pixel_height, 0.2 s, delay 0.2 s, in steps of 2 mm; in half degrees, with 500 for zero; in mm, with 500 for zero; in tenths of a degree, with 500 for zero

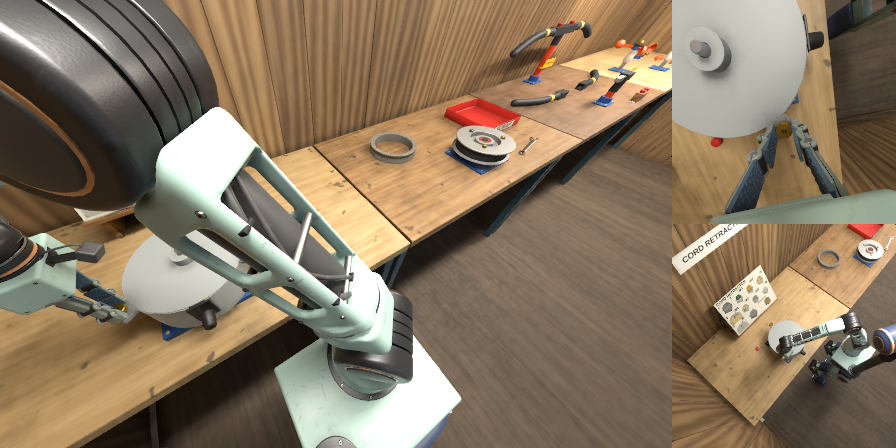R -450 456 159, -1 100 0, 58 1 -82, 25. Base. Camera 1461, 0 77 64, 100 0 0

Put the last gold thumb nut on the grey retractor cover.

R113307502500428500521 B500500500
